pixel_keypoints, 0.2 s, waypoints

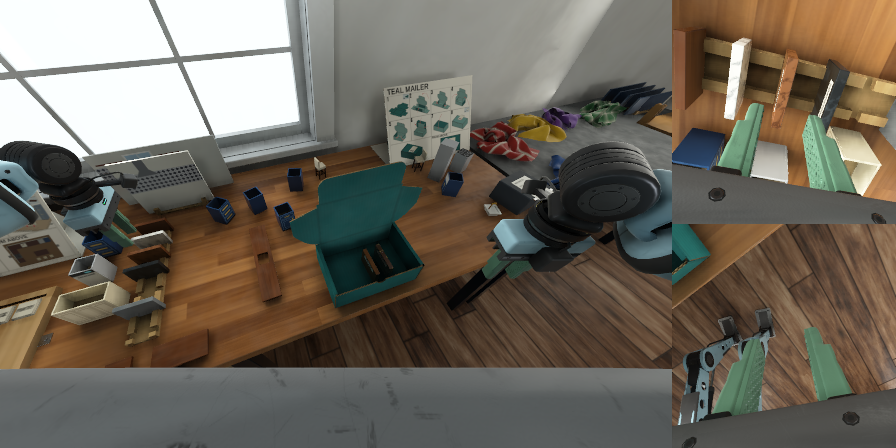R 307 87 416, 1 65 76, 100 -1 0, 34. L -513 28 550, 0 65 76, 36 71 -61, 34. Base. Head 0 50. Camera 1361, 0 -64 -77

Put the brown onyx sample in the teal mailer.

R709508500 L264478552 B500500500
